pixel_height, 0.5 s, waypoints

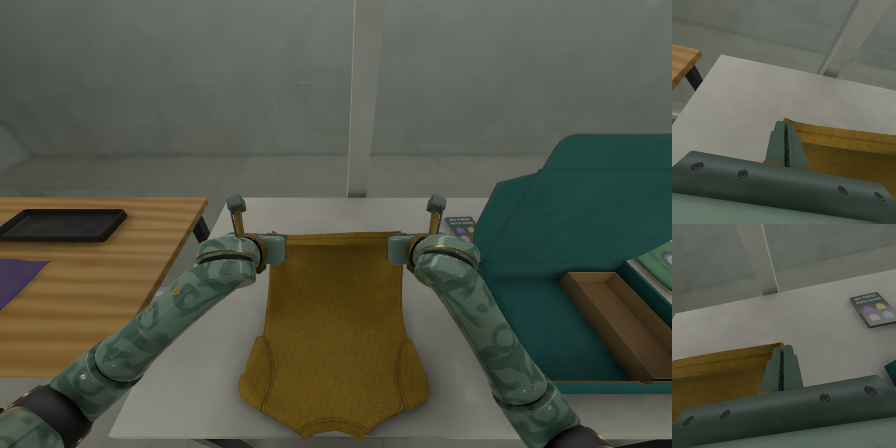R 147 412 396, -5 58 81, 100 -1 6, 3. L -145 413 397, 5 58 81, 100 0 -6, 2. Base. Head 0 43. Camera 585, 0 68 73, 100 0 0

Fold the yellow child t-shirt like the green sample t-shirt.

R393240116484503500498 L277240115484497500499 B500500500
